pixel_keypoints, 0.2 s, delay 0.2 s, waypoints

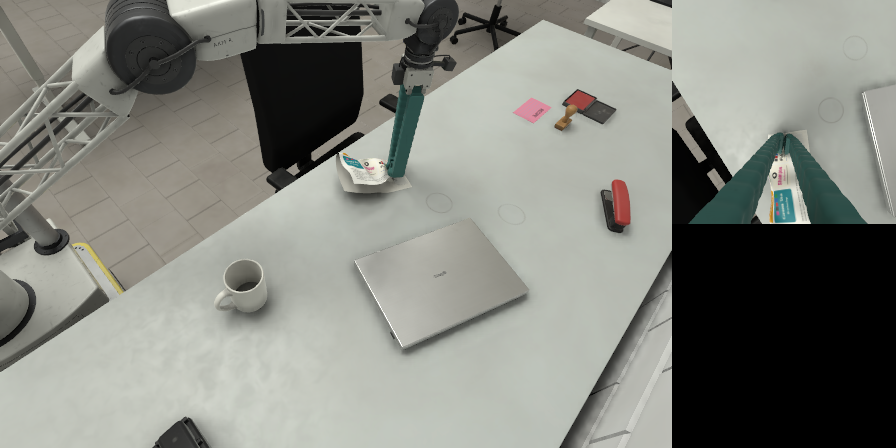R 168 -163 1088, -3 62 78, 9 78 -61, 0. Camera 1535, 4 -61 -79

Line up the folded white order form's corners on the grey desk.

R566367510557412512559423508
